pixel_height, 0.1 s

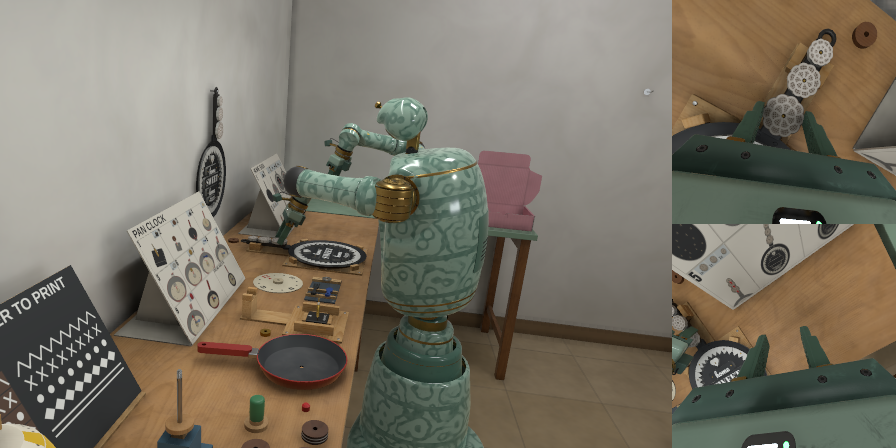R 10 415 2023, -31 94 15, 45 0 89, 44. L -156 579 1769, -41 91 -8, -20 0 98, 54. Base. Camera 631, 2 28 96, 100 -8 0

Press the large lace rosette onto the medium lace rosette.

R329182216500500500500 L278240043500500500490 B500500500
